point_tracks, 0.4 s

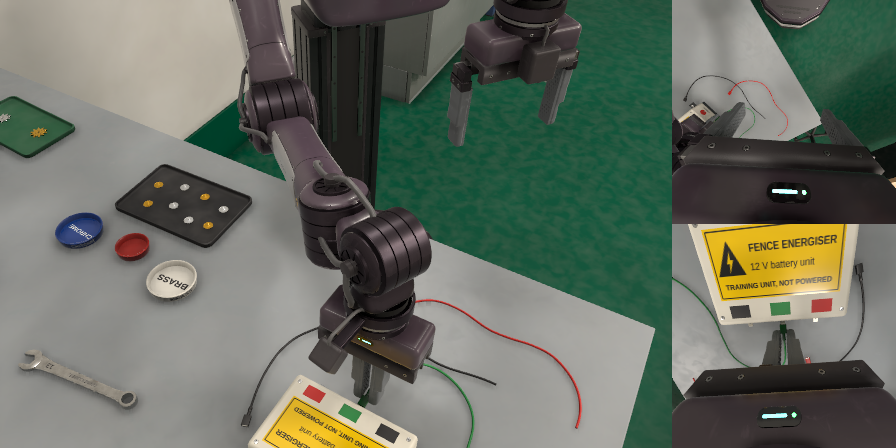R 37 185 700, -4 77 64, -86 -35 37, 8. L 193 -117 716, 0 72 70, 94 -25 25, 110. Camera 1476, 0 -72 -70
0: (376.5, 315.2, 0.623)
1: (379.2, 392.8, 0.694)
2: (357.2, 381.7, 0.705)
10: (524.0, 23.1, 0.633)
11: (550.2, 109.8, 0.732)
12: (452.1, 133.0, 0.700)

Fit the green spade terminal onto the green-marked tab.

0: (374.4, 318.4, 0.620)
1: (374.2, 394.4, 0.693)
2: (358.4, 386.5, 0.700)
10: (524.5, 22.8, 0.633)
11: (550.6, 109.4, 0.733)
12: (452.6, 132.6, 0.700)
